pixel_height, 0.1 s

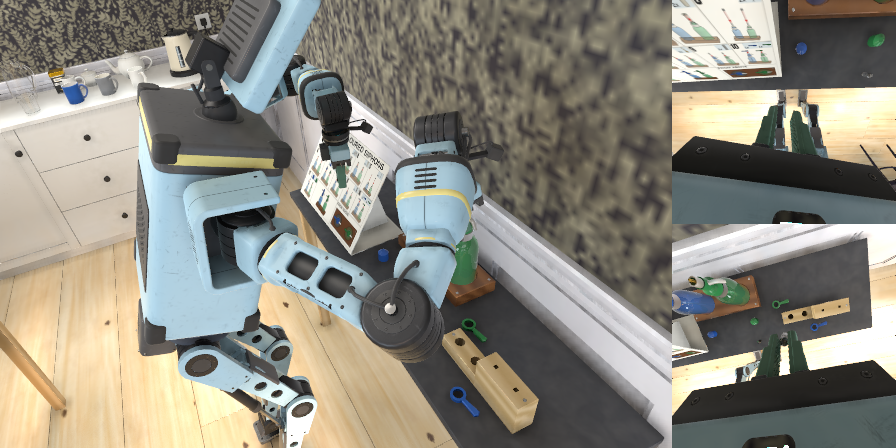R 179 558 698, 24 97 9, 39 -1 -92, 12. L -57 660 1053, 0 100 1, 15 1 -99, 20. Base. Camera 941, -7 61 79, 99 11 0

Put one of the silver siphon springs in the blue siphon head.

R454204388501500500488 L341180280500500500500 B500500500
